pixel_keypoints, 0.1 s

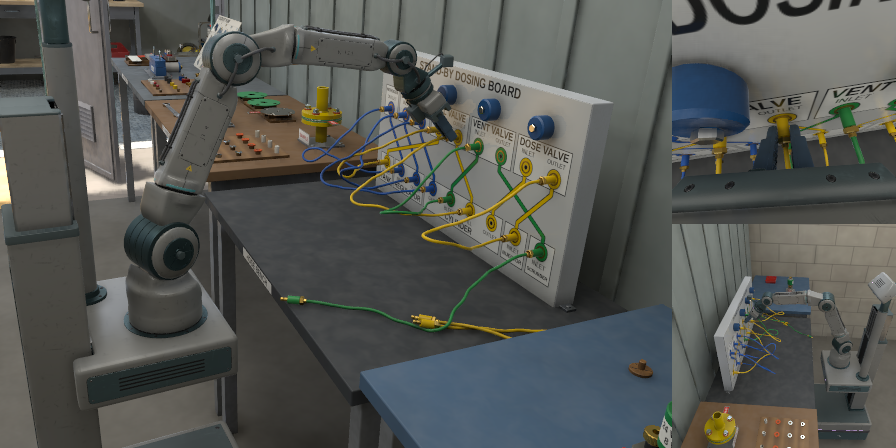R 256 -204 1478, 58 65 49, 33 37 -87, 14. Base. Camera 604, 4 -93 -37

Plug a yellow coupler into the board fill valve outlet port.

R584306499608363495612366503
